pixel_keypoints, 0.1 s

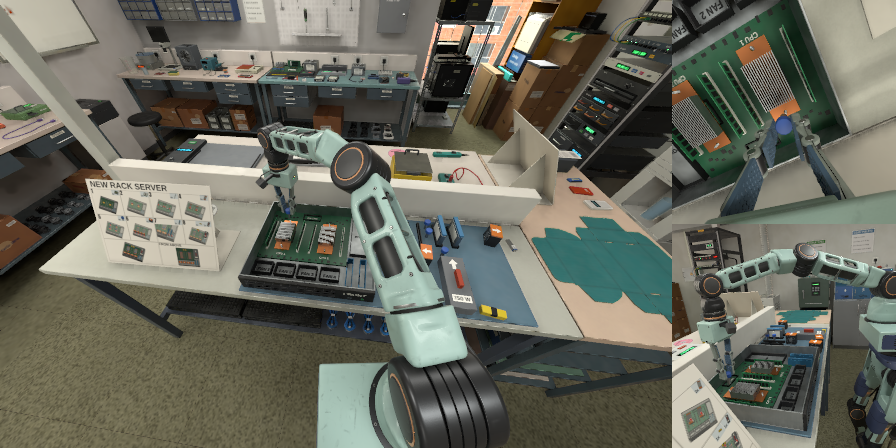R -182 -61 851, 0 68 73, -95 -23 22, 23. Base. Head -1 47. Camera 697, 0 -68 -73

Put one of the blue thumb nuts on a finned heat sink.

R446439508455479509447475506 B500500500
